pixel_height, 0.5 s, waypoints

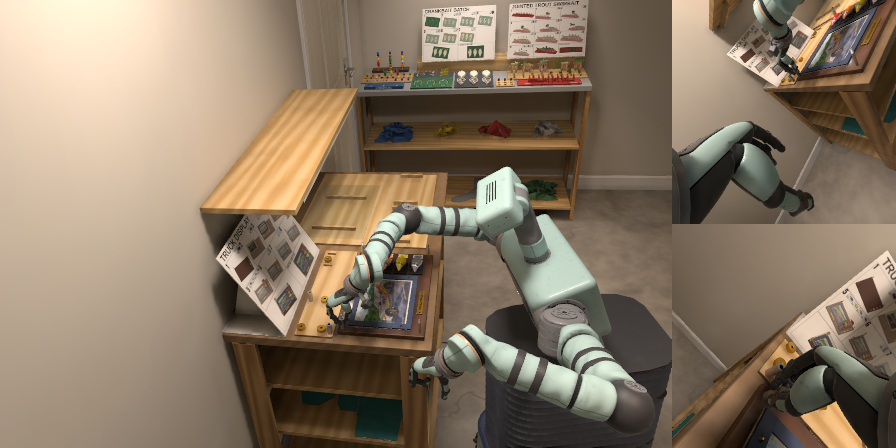R -88 1039 1171, 6 100 5, -98 5 21, 5, tips 13 29 105, 20 44 104, 5 49 106. L 106 975 856, 0 100 0, 85 0 -53, 41, tips 13 -2 104, 12 -76 105, 5 -37 62. Base. Camera 1085, -5 53 85, 100 10 0

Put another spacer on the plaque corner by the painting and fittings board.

R341320046500500500512t500494499i500509500m500508499 L427388110500500500501t500501500i500500500m500500500 B500500500
